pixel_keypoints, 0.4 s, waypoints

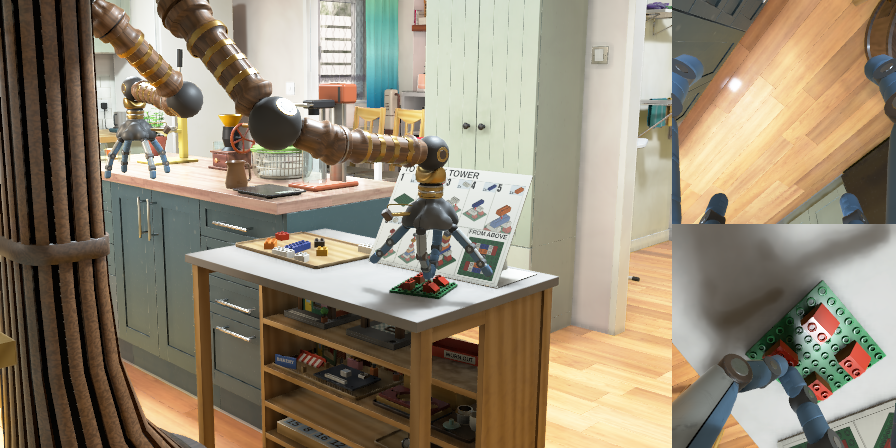R 222 113 1912, 0 98 19, 46 -17 87, 0, tips 0 -8 179, 144 0 159, 0 7 179, -143 0 160. L -683 -182 2767, 0 98 19, 64 14 -76, 195, tips 0 110 179, 110 0 179, 0 -110 179, -110 0 179. Base. Camera 529, 0 -98 -19

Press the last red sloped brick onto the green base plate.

R592497500t500504498i493500505m500495497r511500508 L301368500 B500500500
